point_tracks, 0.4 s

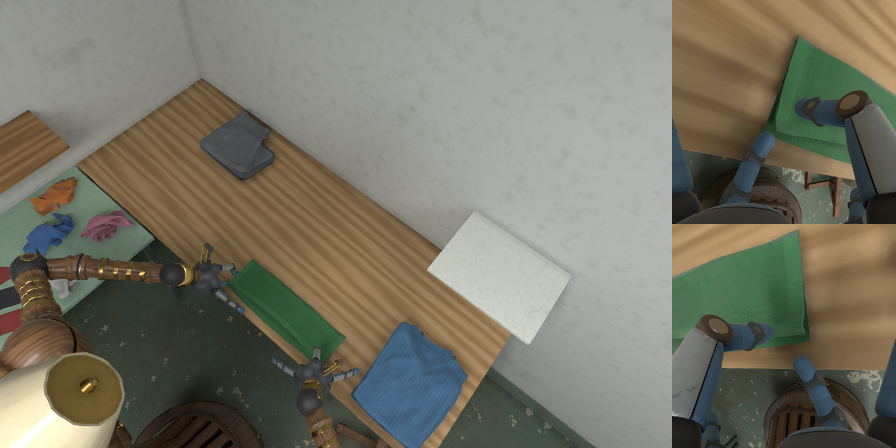R -72 499 1637, 2 -10 99, -13 99 11, 39, tips 0 -29 179, 146 0 158, 0 30 178, -145 0 158. L -416 211 1778, 46 15 87, 73 -62 -28, 40, tips 0 30 179, 146 0 157, 0 -30 179, -146 0 157. Base. Camera 2520, 6 -49 -87
0: (312.4, 377.5, 1.518)
1: (315.8, 354.7, 1.634)
2: (313.7, 370.6, 1.640)
3: (0.000, -0.029, 0.179)
4: (0.146, 0.000, 0.158)
5: (0.000, 0.030, 0.178)
6: (-0.145, 0.000, 0.158)
10: (205.8, 275.9, 1.674)
11: (232.9, 272.8, 1.770)
12: (222.5, 282.0, 1.787)
13: (0.000, 0.030, 0.179)
14: (0.146, 0.000, 0.157)
15: (0.000, -0.030, 0.179)
16: (-0.146, 0.000, 0.157)
base: (0.000, 0.000, 0.000)

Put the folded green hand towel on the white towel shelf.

0: (309.5, 379.6, 1.507)
1: (313.1, 357.4, 1.625)
2: (311.0, 373.6, 1.629)
4: (0.145, 0.000, 0.158)
6: (-0.146, 0.000, 0.157)
10: (202.0, 276.7, 1.663)
11: (228.8, 274.3, 1.762)
12: (218.1, 283.5, 1.777)
14: (0.146, 0.000, 0.158)
15: (0.000, -0.030, 0.180)
